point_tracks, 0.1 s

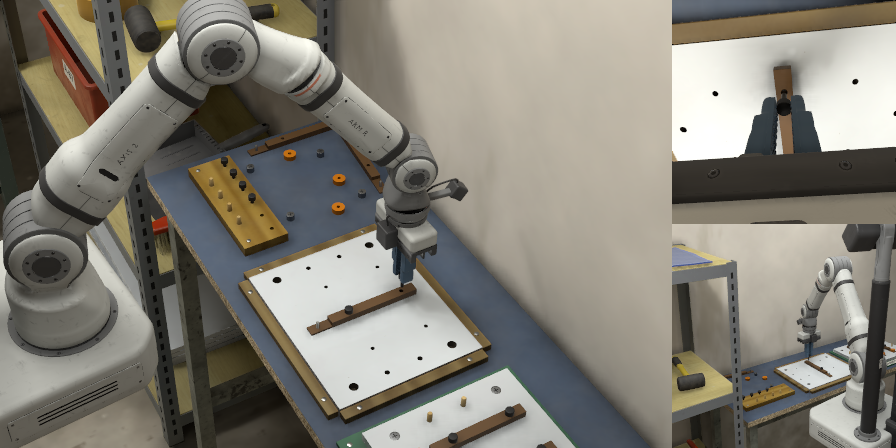R 108 76 1808, -1 74 67, 48 59 -65, 12. Base. Camera 1344, 0 -74 -67
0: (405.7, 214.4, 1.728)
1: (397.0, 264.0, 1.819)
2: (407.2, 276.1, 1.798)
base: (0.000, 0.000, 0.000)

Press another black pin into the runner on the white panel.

0: (405.4, 220.3, 1.735)
1: (398.7, 271.5, 1.822)
2: (405.1, 279.2, 1.809)
